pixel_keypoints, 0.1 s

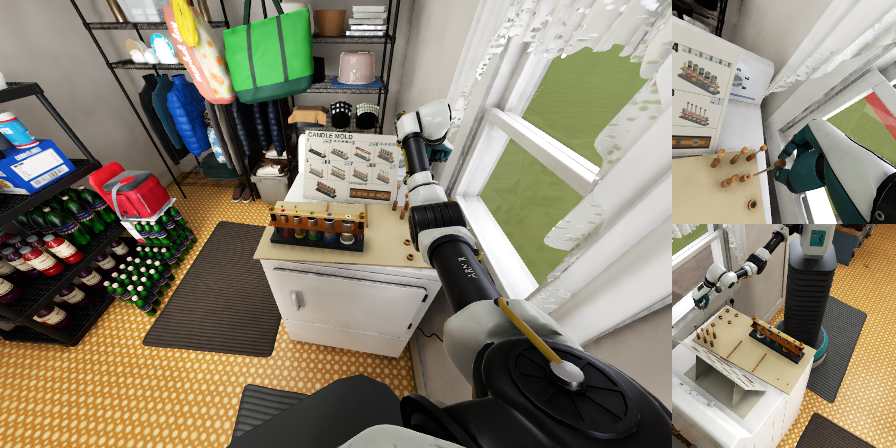R 313 -194 775, 0 72 69, 68 -51 53, 1, tips 15 35 125, 16 59 125, 7 44 66, -10 40 58, -21 40 53. Base. Head -26 43. Camera 1558, 0 -73 -69

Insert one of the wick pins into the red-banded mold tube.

R594342449582400458583398452t501513496i502487496m500500497r500501499l500501498
